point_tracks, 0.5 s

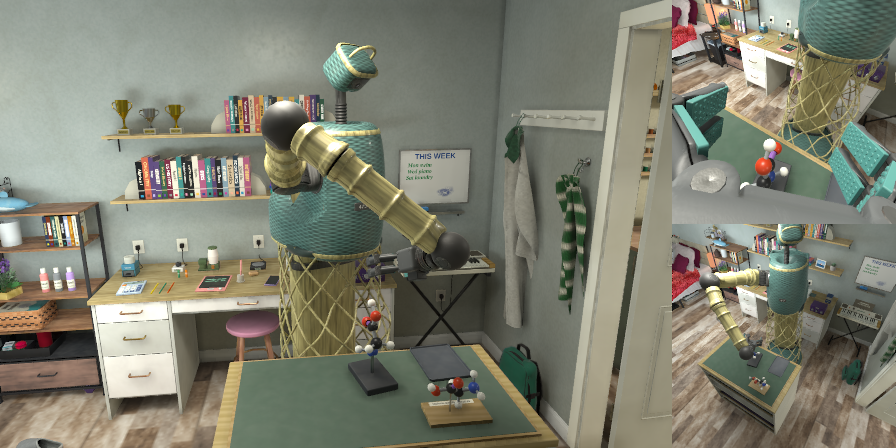R 137 118 1233, -53 24 81, 85 6 53, 112. Camera 769, -1 -97 -25
0: (416.5, 259.0, 1.135)
1: (366.3, 266.9, 1.198)
2: (405.2, 267.3, 1.268)

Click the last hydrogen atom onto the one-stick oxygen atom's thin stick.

done
